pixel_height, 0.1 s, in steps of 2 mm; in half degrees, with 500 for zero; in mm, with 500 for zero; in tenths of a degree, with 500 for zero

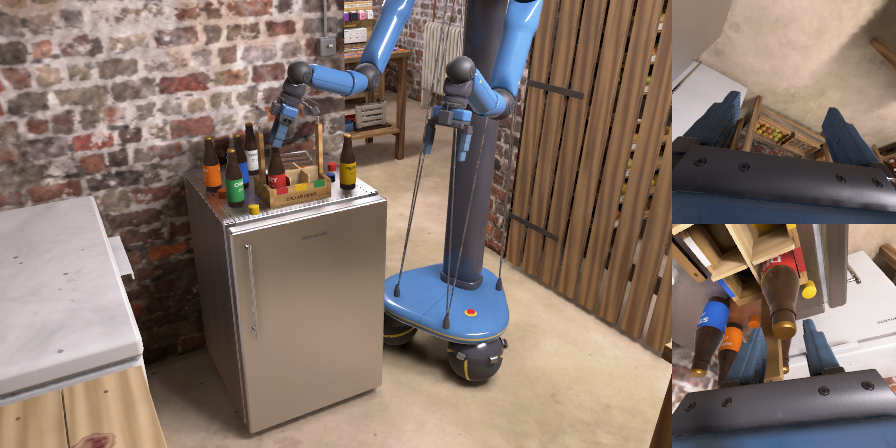R -198 566 1749, -38 92 -11, 30 0 -95, 43. L 291 533 1520, -17 96 -22, 79 0 -61, 94. Base. Camera 1626, -1 44 90, 100 1 0

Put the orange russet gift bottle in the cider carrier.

R271129547499500501504 L443152547 B500500500
